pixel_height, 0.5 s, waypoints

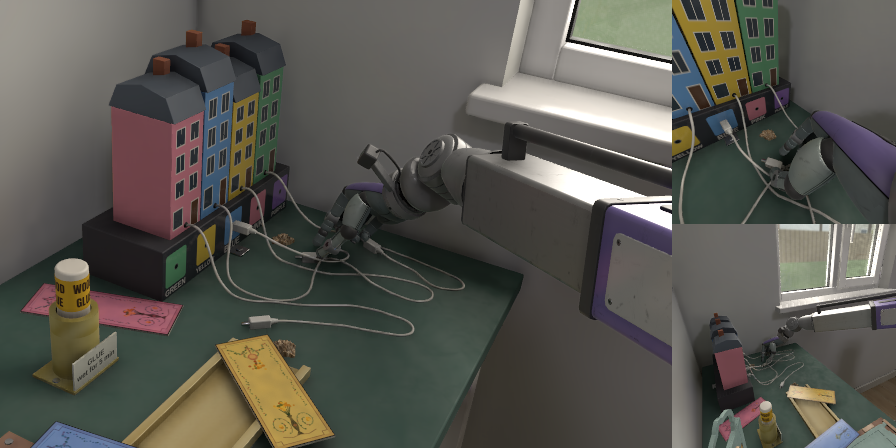R 40 526 945, -56 82 -14, -14 7 99, 6, tips 15 30 122, 15 66 123, 6 37 87, -8 31 78, -18 32 70. Base. Camera 551, 5 46 89, 99 -11 0

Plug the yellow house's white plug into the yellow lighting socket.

R315254008500499500494t502522493i503481495m500499497r500500498l501500499 B500500500
